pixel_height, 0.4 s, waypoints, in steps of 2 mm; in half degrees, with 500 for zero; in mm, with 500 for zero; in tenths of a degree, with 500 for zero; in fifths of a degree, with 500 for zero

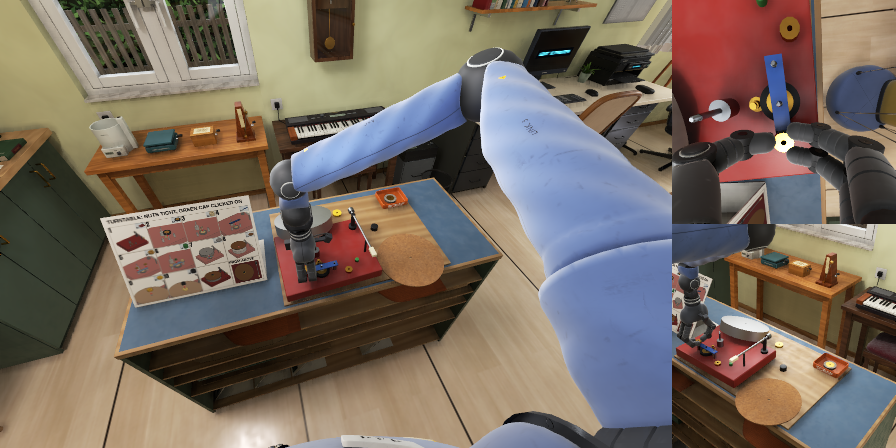R -91 728 498, 3 100 3, 12 3 -99, 12, tips 0 -21 158, 15 12 160, -15 14 160. Base. Head -7 46. Camera 1678, 0 72 69, 100 0 0

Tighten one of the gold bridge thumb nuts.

R307268475503586503488t500507497i500494497m500494497 B500500500
